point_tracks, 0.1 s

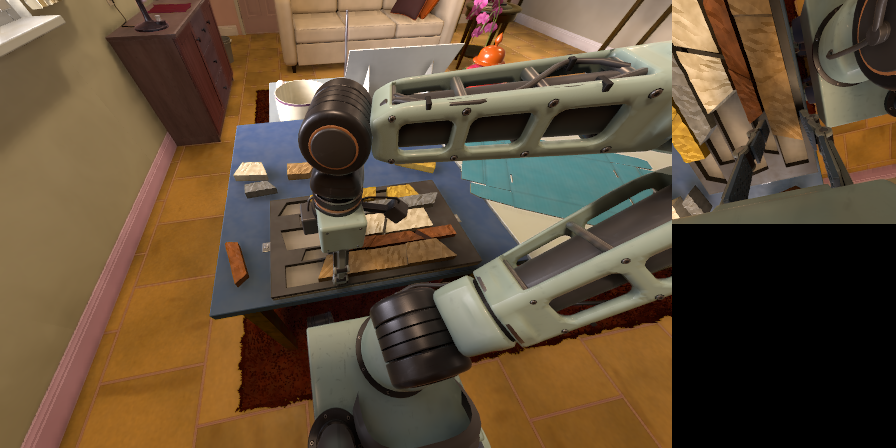R 1 73 442, -1 59 81, 18 80 -58, 56. Base. Camera 1252, 0 -59 -81
0: (336.0, 224.5, 0.345)
1: (332.2, 243.6, 0.463)
2: (339.0, 278.0, 0.420)
base: (0.000, 0.000, 0.000)

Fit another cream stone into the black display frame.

0: (335.8, 224.1, 0.344)
1: (332.2, 243.4, 0.463)
2: (339.1, 277.7, 0.419)
